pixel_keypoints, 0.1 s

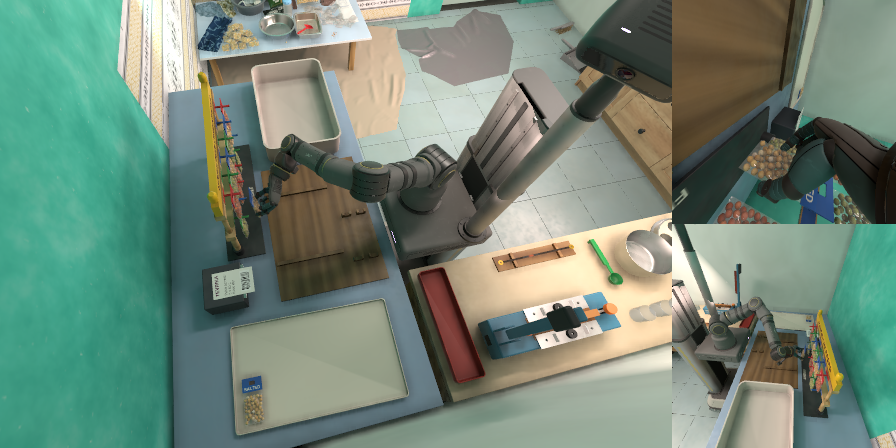R -247 -56 1038, -81 42 41, 24 87 -42, 31, tips 14 8 105, 12 67 106, 5 36 58. Base. Camera 1001, 3 -44 -90

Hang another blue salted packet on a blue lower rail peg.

R448446502418466497419480503t500504500i500497500m500500500
